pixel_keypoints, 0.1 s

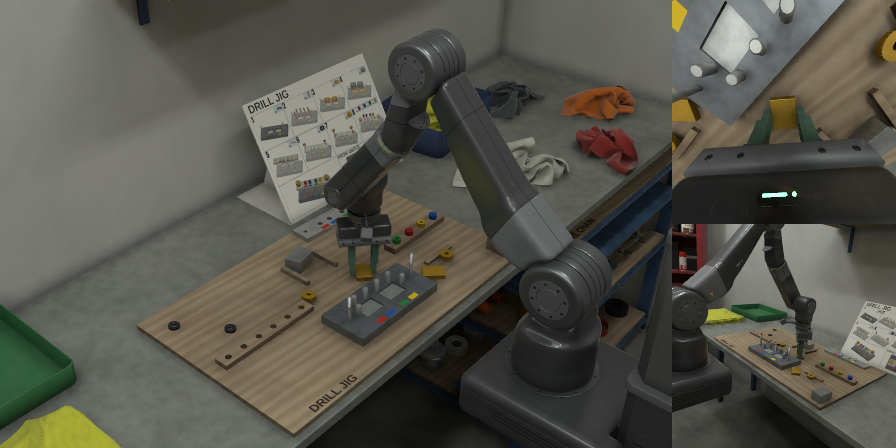R 58 94 1918, 0 84 55, -99 7 -10, 34. Base. Camera 1163, 0 -84 -55

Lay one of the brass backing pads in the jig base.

R526488497531557496521558498 B500500500
